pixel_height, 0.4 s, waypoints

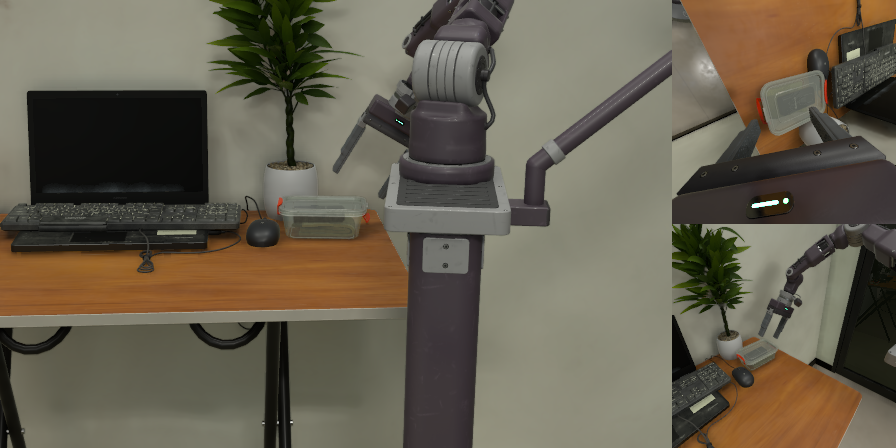R 51 456 1969, -50 86 8, -87 -50 -4, 85. Camera 558, 0 27 96, 100 -1 0

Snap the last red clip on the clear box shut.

R365181096490500517500
